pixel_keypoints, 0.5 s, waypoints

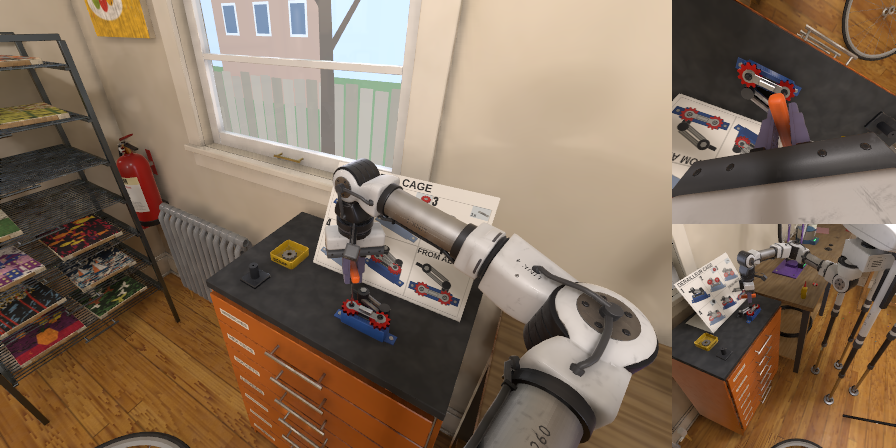R 36 111 657, 0 83 55, -99 7 -10, 15. Base. Head -8 33. Camera 594, 0 -84 -55

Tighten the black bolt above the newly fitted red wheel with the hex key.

R517508504518580490513573516 B500500500
